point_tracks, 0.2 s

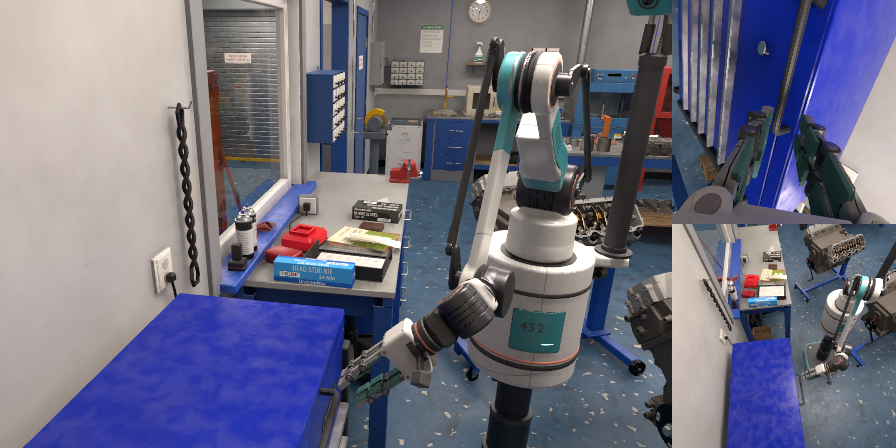R 40 300 960, -71 61 35, -68 -72 -13, 35. Camera 1775, 1 -94 -34
0: (405.3, 350.0, 0.917)
1: (366.4, 393.3, 0.963)
2: (346.7, 373.3, 0.957)

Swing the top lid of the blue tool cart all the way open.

0: (393.9, 364.2, 0.924)
1: (354.4, 405.0, 0.970)
2: (337.1, 387.3, 0.964)
